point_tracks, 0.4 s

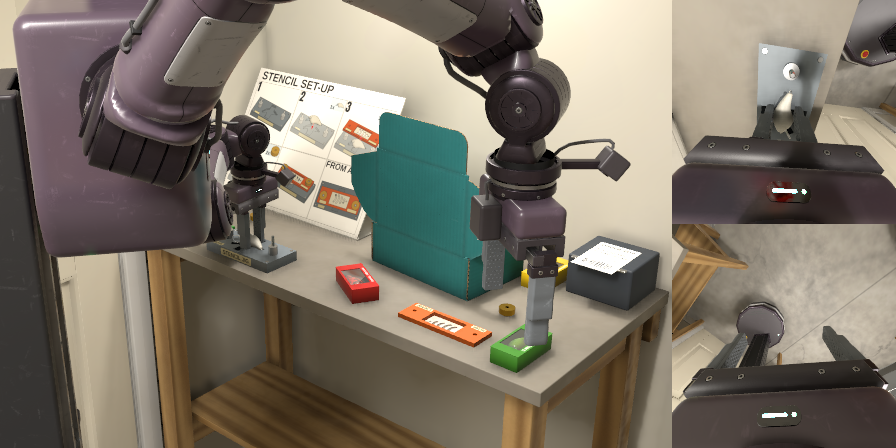R 177 79 941, 1 92 38, 19 37 -91, 110. L -162 29 1826, 1 92 38, -63 30 -72, 28. Base. Camera 753, -1 -93 -38
0: (520.6, 189.4, 0.895)
1: (490.3, 274.9, 1.000)
2: (537.2, 333.8, 0.882)
10: (248.5, 179.7, 1.780)
11: (242.5, 242.1, 1.809)
12: (259.7, 234.3, 1.844)
base: (0.000, 0.000, 0.000)

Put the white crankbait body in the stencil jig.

0: (520.6, 189.0, 0.896)
1: (490.4, 274.6, 1.001)
2: (537.3, 333.3, 0.883)
10: (248.1, 178.7, 1.782)
11: (243.5, 240.8, 1.812)
12: (257.7, 233.7, 1.843)
